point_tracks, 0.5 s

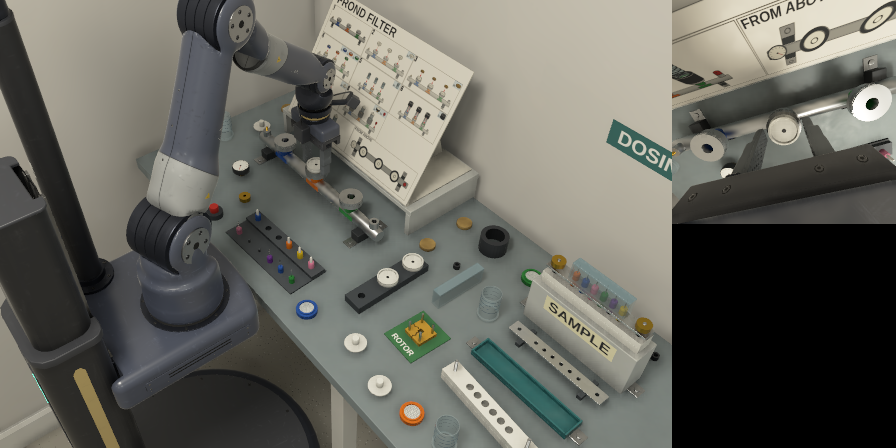R -43 -135 1559, 0 71 70, 61 55 -57, 52. Base. Camera 1892, -1 -71 -70
0: (314.0, 115.2, 1.476)
1: (305.4, 152.4, 1.580)
2: (325.4, 169.2, 1.539)
base: (0.000, 0.000, 0.000)

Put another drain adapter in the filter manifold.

0: (322.4, 110.5, 1.442)
1: (312.9, 148.9, 1.546)
2: (333.9, 165.8, 1.505)
